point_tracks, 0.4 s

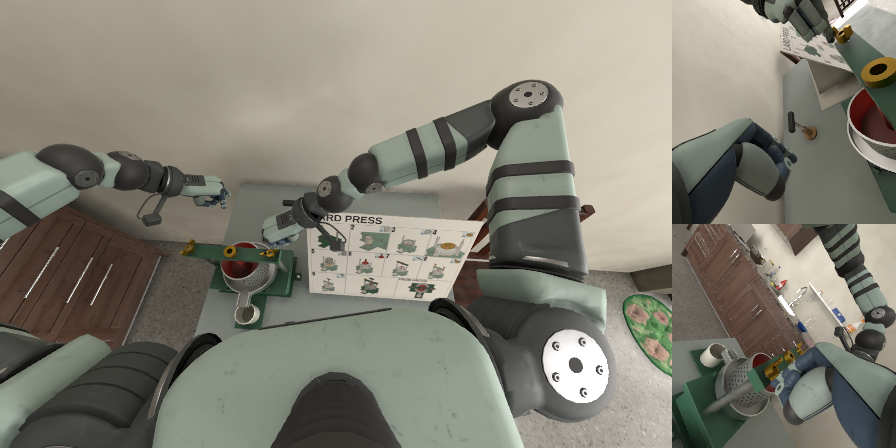R -138 52 524, -29 49 82, -92 10 -38, 0, tips 17 37 67, 15 40 105, 5 37 63, -8 34 55. L -295 -48 584, 0 43 90, -90 38 -18, 0, tips 18 -37 68, 14 -41 105, 5 -36 63, -8 -34 56. Base. Head -8 64. Camera 737, 0 -43 -90
0: (280.3, 219.4, 0.425)
1: (280.3, 244.6, 0.528)
2: (271.5, 245.8, 0.520)
3: (0.017, 0.037, 0.067)
4: (0.015, 0.040, 0.105)
5: (0.005, 0.037, 0.063)
6: (-0.008, 0.034, 0.055)
10: (195.4, 175.8, 0.476)
11: (217.5, 205.9, 0.582)
12: (225.1, 203.1, 0.586)
13: (0.018, -0.037, 0.068)
14: (0.014, -0.041, 0.105)
15: (0.005, -0.036, 0.063)
16: (-0.008, -0.034, 0.056)
base: (0.000, 0.000, 0.000)
head: (-0.140, 1.118)

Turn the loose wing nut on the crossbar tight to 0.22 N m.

0: (278.7, 232.9, 0.413)
1: (279.0, 256.2, 0.516)
2: (270.0, 257.6, 0.508)
4: (0.015, 0.041, 0.104)
10: (195.3, 176.1, 0.475)
11: (217.4, 206.2, 0.582)
12: (225.1, 203.3, 0.585)
13: (0.018, -0.037, 0.067)
14: (0.015, -0.040, 0.105)
15: (0.005, -0.036, 0.062)
16: (-0.008, -0.033, 0.056)
head: (-0.140, 1.117)
